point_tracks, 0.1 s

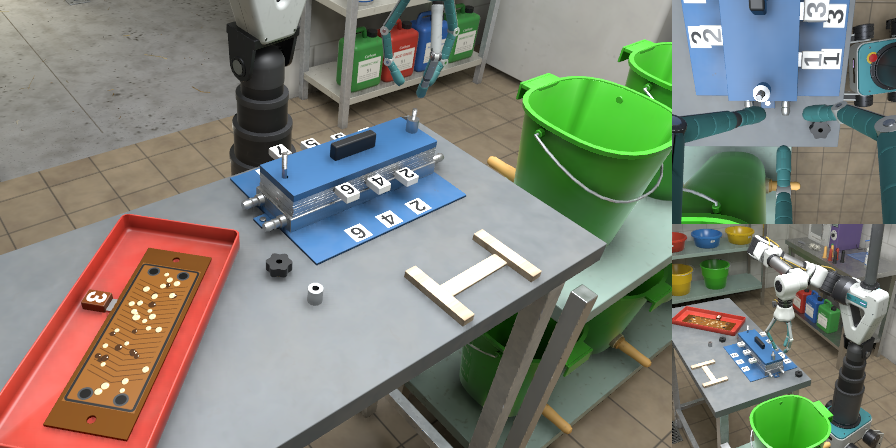R 132 -230 1001, -7 77 63, -13 -64 76, 42, tips 0 -27 199, 24 14 199, -24 13 199. Base. Camera 587, 7 -77 -63
0: (428.4, 8.5, 0.925)
1: (420.8, 90.7, 0.978)
2: (412.1, 73.1, 1.025)
3: (0.000, -0.027, 0.199)
4: (0.024, 0.014, 0.199)
5: (-0.024, 0.013, 0.199)
base: (0.000, 0.000, 0.000)

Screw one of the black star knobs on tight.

0: (427.2, 6.7, 0.944)
1: (428.7, 86.1, 1.003)
2: (402.5, 71.4, 1.038)
